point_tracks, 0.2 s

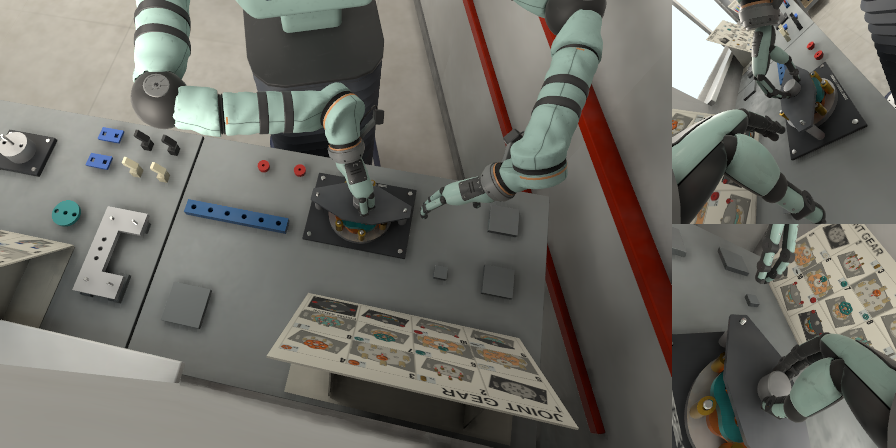R 51 -49 918, 3 36 93, 30 89 -35, 24, tips 12 20 104, 19 57 105, 5 57 105. L 216 -30 868, 3 36 93, 99 -14 3, 81, tips 13 11 103, 20 -89 104, 6 -90 105. Base. Camera 924, -3 -36 -93
0: (361.7, 170.6, 0.806)
1: (356.9, 188.9, 0.926)
2: (364.0, 208.3, 0.911)
3: (0.012, 0.020, 0.104)
4: (0.019, 0.057, 0.105)
5: (0.005, 0.057, 0.105)
10: (464.7, 178.1, 0.756)
11: (475.9, 203.4, 0.869)
12: (423.4, 210.6, 0.866)
13: (0.013, 0.011, 0.103)
14: (0.020, -0.089, 0.104)
15: (0.006, -0.090, 0.105)
base: (0.000, 0.000, 0.000)

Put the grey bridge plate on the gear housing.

0: (361.1, 171.6, 0.810)
1: (357.6, 193.0, 0.927)
2: (362.3, 205.8, 0.917)
3: (0.013, 0.041, 0.098)
4: (0.018, 0.045, 0.102)
5: (0.005, 0.048, 0.102)
10: (464.7, 178.0, 0.756)
11: (475.9, 203.4, 0.869)
12: (423.4, 210.6, 0.866)
13: (0.013, 0.011, 0.104)
